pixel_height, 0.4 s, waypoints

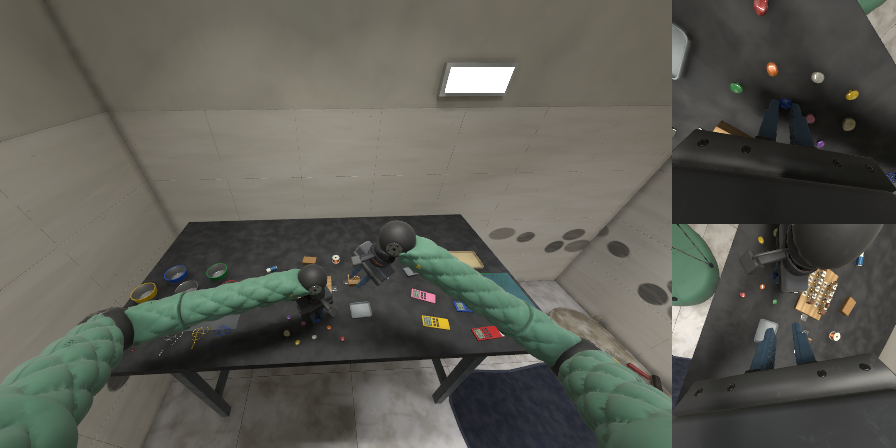R 63 550 433, -41 90 13, -60 -37 71, 24. L -68 744 420, 1 100 -1, -86 0 -50, 16. Camera 772, 0 61 79, 100 0 0

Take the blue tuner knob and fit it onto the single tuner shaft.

L323302108464511466495
